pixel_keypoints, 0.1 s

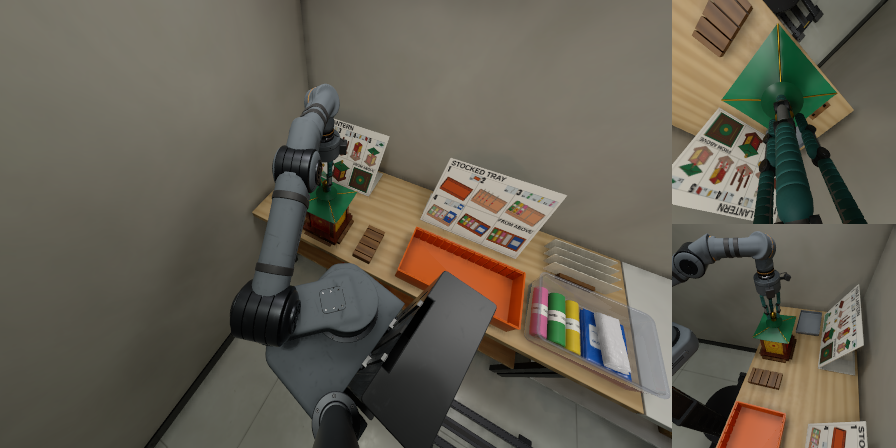R -38 -153 835, 0 56 83, -56 69 -46, 37. Camera 883, 0 -56 -83

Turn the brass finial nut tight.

R488399499490430503488446497
